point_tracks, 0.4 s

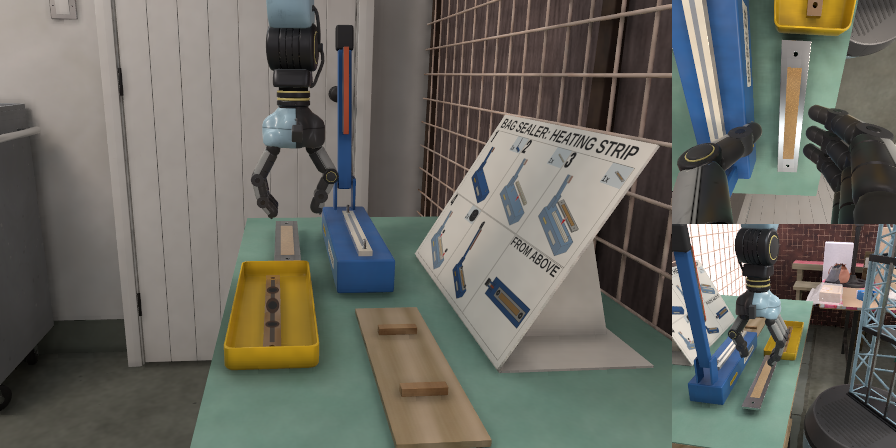R -78 -40 1035, -1 97 25, -100 1 -9, 60, tips 0 -42 176, 30 40 178, 0 41 178, -30 40 178. Camera 1094, 2 -96 -27
0: (292.8, 137.0, 1.004)
1: (314.4, 201.3, 1.038)
2: (271.9, 201.6, 1.031)
3: (0.000, -0.042, 0.176)
4: (0.030, 0.040, 0.178)
5: (0.000, 0.041, 0.178)
6: (-0.030, 0.040, 0.178)

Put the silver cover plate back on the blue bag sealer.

0: (285.6, 157.1, 1.021)
1: (307.2, 219.6, 1.056)
2: (265.1, 220.0, 1.049)
